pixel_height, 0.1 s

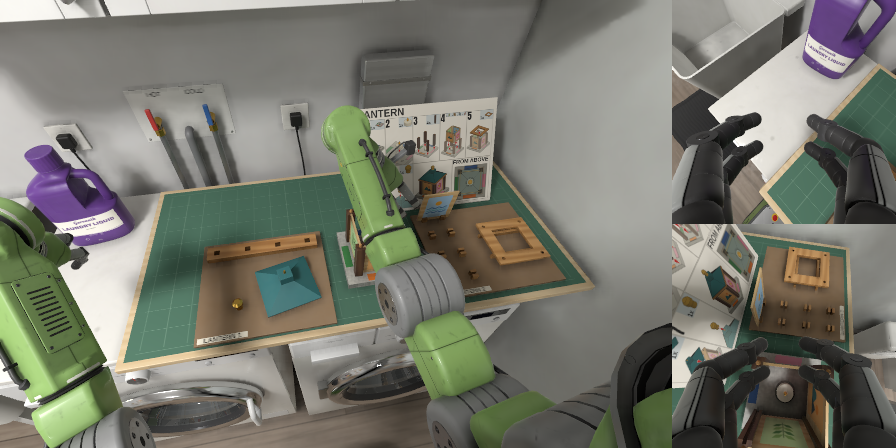R 157 527 534, 56 82 13, 32 -7 -95, 34, tips 19 -25 146, 18 25 146, -18 25 146, -18 -25 146. L -537 511 332, -46 82 33, 58 0 82, 50, tips 18 33 146, 18 -33 146, -18 -33 147, -18 33 146. Base. Camera 711, 0 75 66, 100 0 0

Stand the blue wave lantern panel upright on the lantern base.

R415191181503506501501t500500500i500500500m500500500r500500500 L049269200500500500499t501500500i500500500m500500500r500500500 B500500500
